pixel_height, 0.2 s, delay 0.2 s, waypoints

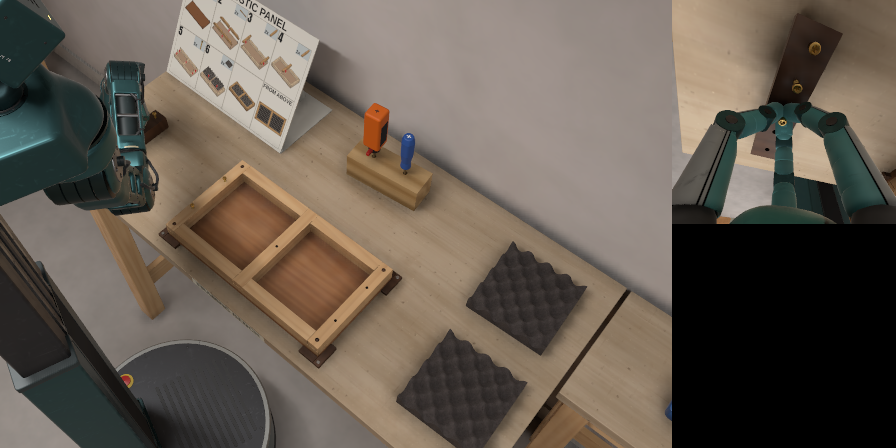R -492 1299 1123, 0 100 0, 63 0 -78, 0, tips 0 -9 153, 5 3 152, -8 4 153. Base. Camera 1351, 0 84 55, 100 0 0

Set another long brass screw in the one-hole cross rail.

R130122075t500506497i493496496m508495496 B499500500
